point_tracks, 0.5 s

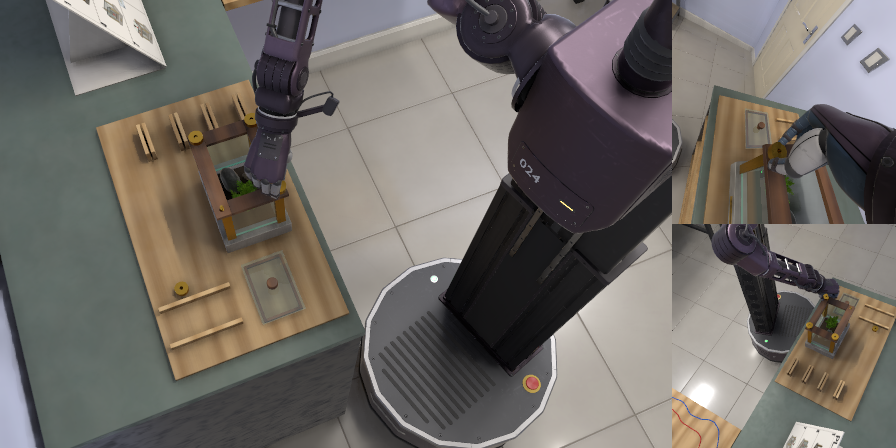R -95 -63 1156, -2 42 91, -25 88 -41, 11, tips 12 21 105, 13 53 105, 6 38 59, -8 34 53, -18 34 48. Base. Camera 2066, 2 -42 -91
0: (273.1, 147.5, 1.047)
1: (280.1, 176.9, 1.162)
2: (274.6, 193.2, 1.149)
3: (0.012, 0.021, 0.105)
4: (0.013, 0.053, 0.105)
5: (0.006, 0.038, 0.059)
6: (-0.008, 0.034, 0.053)
7: (-0.018, 0.034, 0.048)
base: (0.000, 0.000, 0.000)

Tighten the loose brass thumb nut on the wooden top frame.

0: (273.3, 147.4, 1.046)
1: (280.3, 176.3, 1.162)
2: (274.6, 193.4, 1.149)
3: (0.000, 0.023, 0.105)
4: (0.026, 0.055, 0.105)
5: (0.006, 0.038, 0.058)
6: (-0.008, 0.034, 0.054)
